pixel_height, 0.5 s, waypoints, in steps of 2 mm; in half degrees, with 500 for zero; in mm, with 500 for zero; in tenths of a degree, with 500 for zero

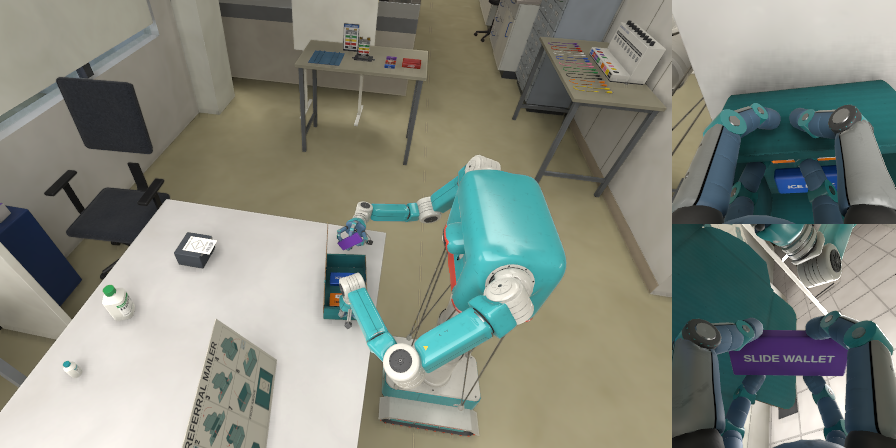R 74 1020 921, -30 -19 -93, 8 -98 17, 51, tips 0 -31 122, 31 0 122, 0 33 122, -33 0 122. L 80 1159 712, 3 98 19, -80 14 -58, 14, tips 0 15 121, 13 0 122, 0 -12 122, -9 0 122. Base. Camera 2097, 2 71 70, 100 -2 0

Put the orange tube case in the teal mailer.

R349243533526490504486t499518494i483493494m492481494r526493489 L350310468502501500486t501487493i474502484m503522485r523502484
